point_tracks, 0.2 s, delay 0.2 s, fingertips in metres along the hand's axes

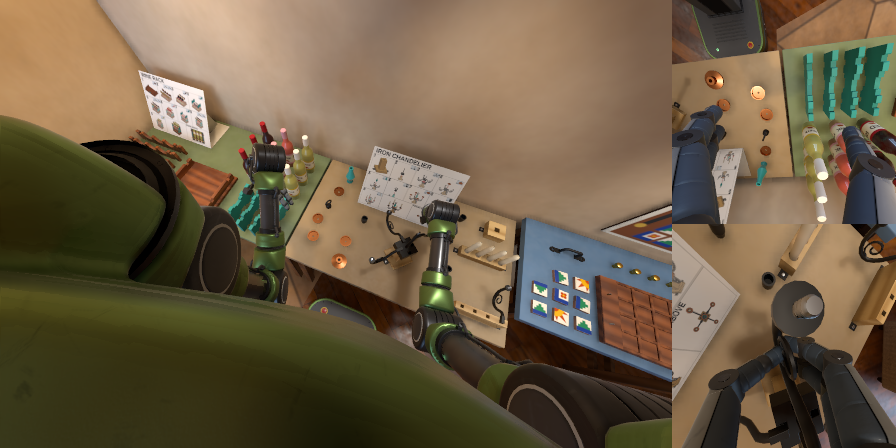R 396 33 912, 35 54 77, 22 75 -63, 0, tips 0 -7 143, 12 5 146, -12 4 146. L -227 -106 802, 3 44 90, -82 -50 27, 126, tips 0 75 145, 12 -74 147, -12 -74 147. Base. Camera 1827, 1 -41 -91
0: (431.6, 214.5, 0.820)
1: (431.2, 229.3, 0.918)
2: (433.6, 233.1, 0.906)
3 thumb: (0.000, -0.007, 0.143)
4 index: (0.012, 0.005, 0.146)
5 middle: (-0.012, 0.004, 0.146)
10: (260.7, 171.7, 0.694)
11: (256.8, 184.2, 0.822)
12: (287.3, 202.9, 0.782)
13 thumb: (0.000, 0.075, 0.145)
14 index: (0.012, -0.074, 0.147)
15 middle: (-0.012, -0.074, 0.147)
base: (0.000, 0.000, 0.000)

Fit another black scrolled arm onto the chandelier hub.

0: (434.8, 216.1, 0.818)
1: (433.6, 230.6, 0.917)
2: (436.0, 234.4, 0.905)
3 thumb: (0.000, 0.010, 0.134)
4 index: (0.012, -0.012, 0.137)
5 middle: (-0.012, -0.012, 0.137)
10: (263.8, 172.5, 0.687)
11: (259.1, 184.7, 0.814)
12: (290.1, 203.9, 0.776)
base: (0.000, -0.002, -0.001)
